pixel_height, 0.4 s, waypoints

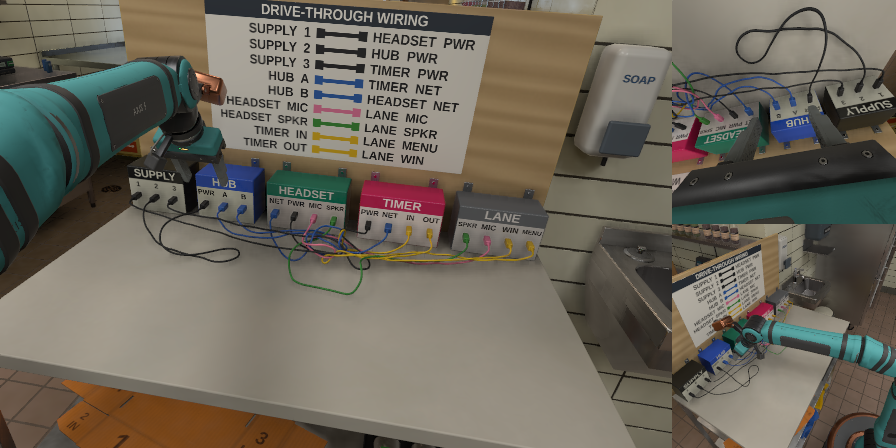R -240 324 802, 8 86 50, -99 0 15, 66. Base. Camera 490, 3 46 89, 100 -6 0

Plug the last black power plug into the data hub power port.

R213178195499501500514 B500500500
